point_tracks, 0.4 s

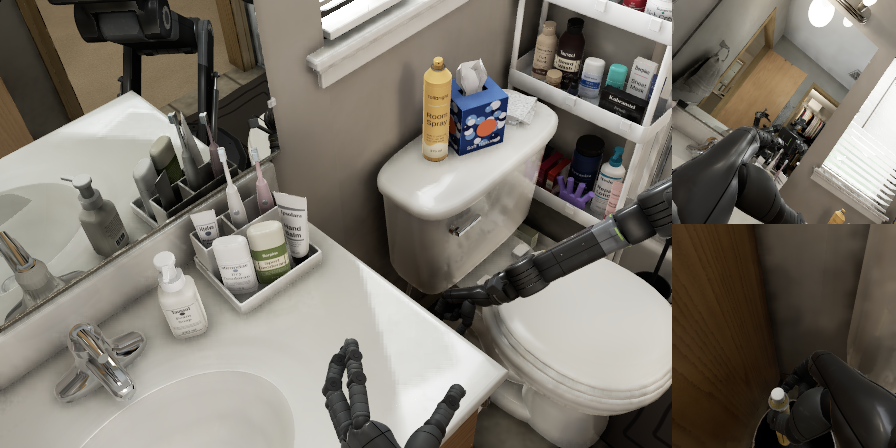R 235 236 1451, -36 90 24, -73 -43 53, 12, tips 18 27 124, 15 64 125, 7 45 63, -10 43 56, -22 41 51. L 67 152 680, 25 -67 70, 93 37 2, 96, tips 15 12 123, 21 -106 124, 4 -106 125, -13 -107 122, -28 -104 102. Camera 1720, -8 -69 -72
0: (465.8, 283.2, 1.422)
1: (449.6, 336.0, 1.442)
2: (437.4, 328.3, 1.459)
3: (0.018, 0.027, 0.124)
4: (0.015, 0.064, 0.125)
5: (0.007, 0.045, 0.063)
6: (-0.010, 0.043, 0.056)
7: (-0.022, 0.041, 0.051)
10: (376.1, 484.1, 0.596)
11: (454.0, 393.8, 0.681)
12: (348.1, 351.7, 0.679)
13: (0.015, 0.012, 0.123)
14: (0.021, -0.106, 0.124)
15: (0.004, -0.106, 0.125)
16: (-0.013, -0.107, 0.122)
17: (-0.028, -0.104, 0.102)

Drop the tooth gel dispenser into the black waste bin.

0: (464.2, 297.1, 1.455)
1: (446.0, 347.0, 1.479)
2: (438.7, 342.2, 1.490)
3: (0.016, 0.046, 0.118)
4: (0.018, 0.045, 0.118)
7: (-0.021, 0.041, 0.052)
10: (376.1, 484.1, 0.596)
11: (453.9, 393.8, 0.681)
12: (348.1, 351.6, 0.679)
